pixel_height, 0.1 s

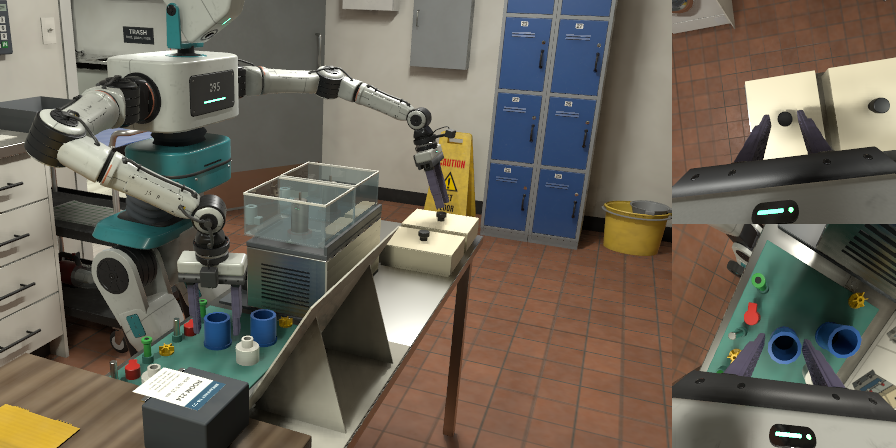R -225 648 1241, 1 99 14, 100 0 -5, 70. L 338 569 1934, 32 94 -13, -39 0 -92, 50. Base. Camera 687, 1 32 95, 100 -3 0

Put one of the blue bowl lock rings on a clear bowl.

R216327037486500501500 L441201118500500500500 B500500500
